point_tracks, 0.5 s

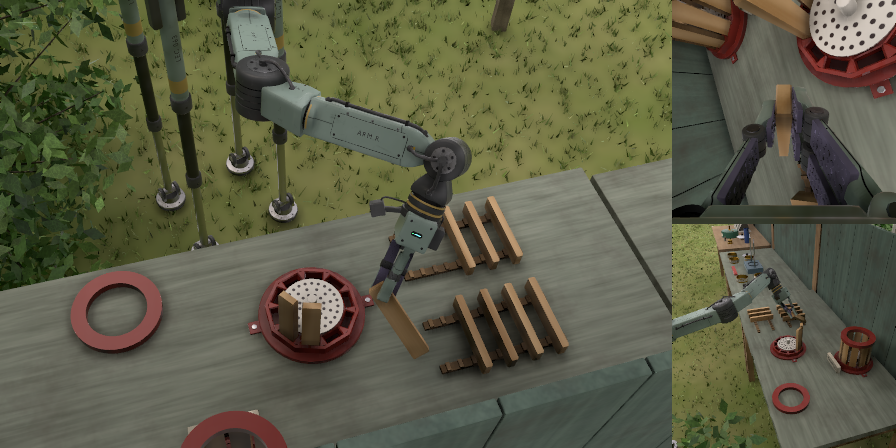R 84 110 1278, -39 88 29, 5 -30 95, 13. Base. Camera 2058, 5 -57 -82
0: (414.2, 226.2, 1.244)
1: (384.9, 291.7, 1.263)
2: (384.5, 284.3, 1.294)
base: (0.000, 0.000, 0.000)

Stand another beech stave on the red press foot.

0: (398.3, 234.6, 1.218)
1: (352.0, 291.3, 1.235)
2: (345.5, 282.9, 1.246)
